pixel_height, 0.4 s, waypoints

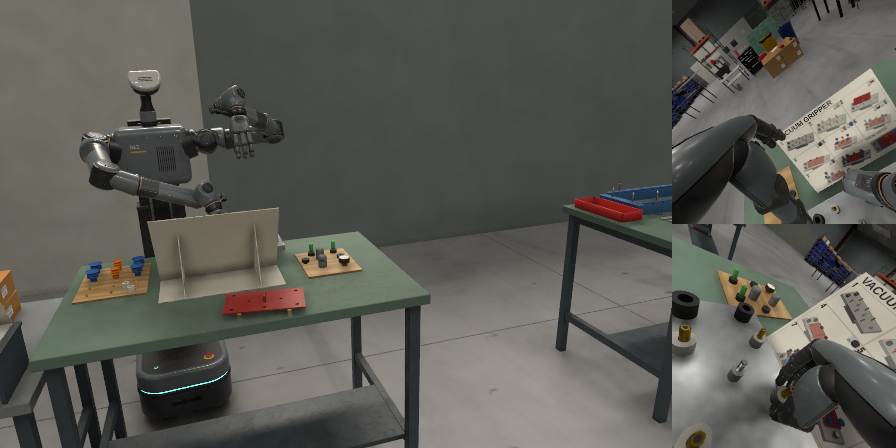R -420 608 1801, 1 100 0, 81 -1 -58, 23, tips 16 26 124, 25 65 125, 6 67 125, -13 42 57. L -365 266 1817, 0 100 0, -34 0 94, 96, tips 17 13 122, 29 -106 123, 6 -107 125, -18 -107 121. Base. Camera 692, -1 29 96, 100 4 0

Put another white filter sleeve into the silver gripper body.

R227234120500496500515t500493500i501509500m500507500r500498509 L238152426
